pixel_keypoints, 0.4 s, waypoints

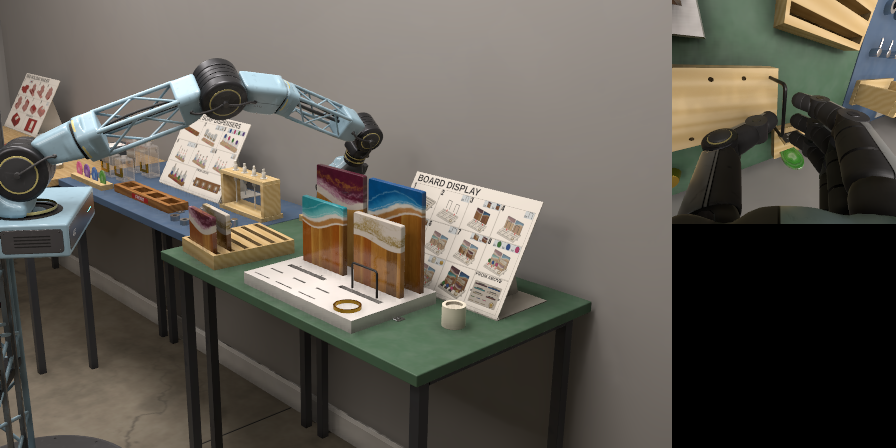R -4 -47 2531, -30 74 60, -58 -64 51, 16, tips 0 -21 176, 30 19 178, 0 19 178, -30 19 178. Base. Camera 812, 0 -96 -29

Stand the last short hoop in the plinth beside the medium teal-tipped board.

R508435504500488503491474505t500500500m500500500r500500500 B500500500
